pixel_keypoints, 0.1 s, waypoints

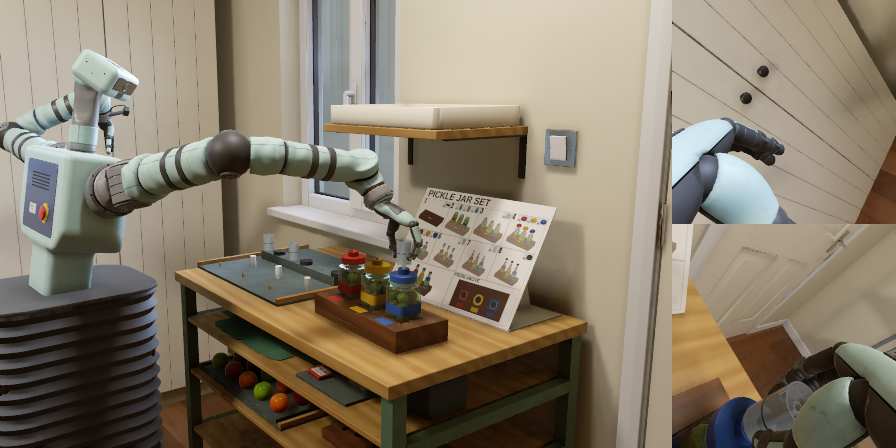R 142 63 1423, 3 98 17, 79 8 -60, 24, tips 13 21 104, 20 58 105, 5 58 105. L -724 -236 2160, 1 98 19, 26 18 -95, 81, tips 13 10 103, 18 -89 104, 3 -90 105. Base. Camera 525, -1 -98 -19

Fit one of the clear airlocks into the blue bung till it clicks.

R565469502559551499572554505t502524492i498487496m500488495 L272332500273390500275387500 B500500500
